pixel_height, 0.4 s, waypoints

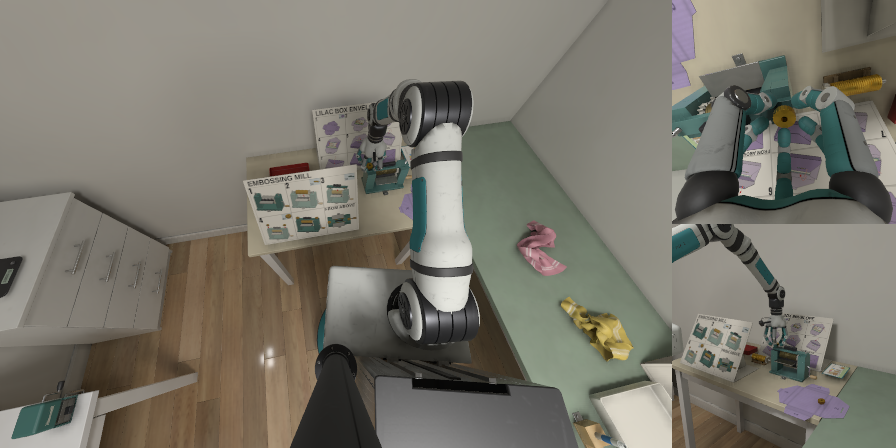R 150 767 666, 1 100 0, -56 1 83, 39, tips 0 -28 147, 26 -9 146, 16 23 146, -16 22 146, -27 -9 146. Base. Camera 921, 0 90 44, 100 0 0

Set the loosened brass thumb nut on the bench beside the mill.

R369164154500549501487t500506500i492503500m495493500r505493500l508503500
